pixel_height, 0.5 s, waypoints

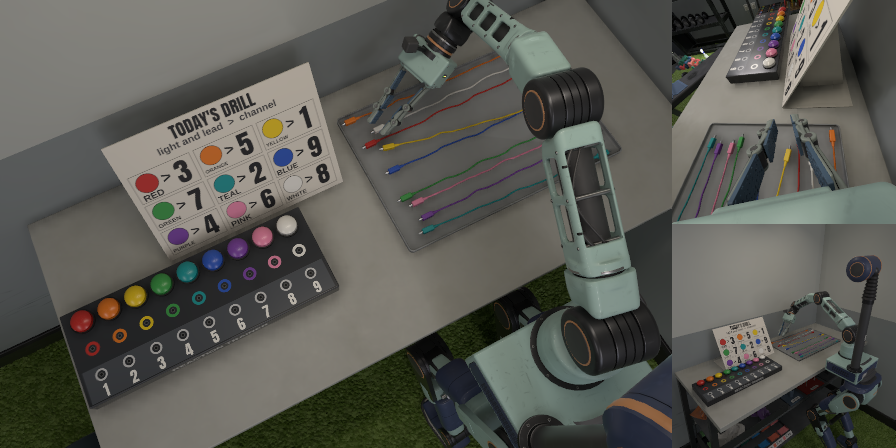R 94 1053 627, -56 65 -51, -67 0 74, 26. Base. Camera 1178, -1 94 35, 100 1 0

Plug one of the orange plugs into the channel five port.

R379096066489532518500 B500500500
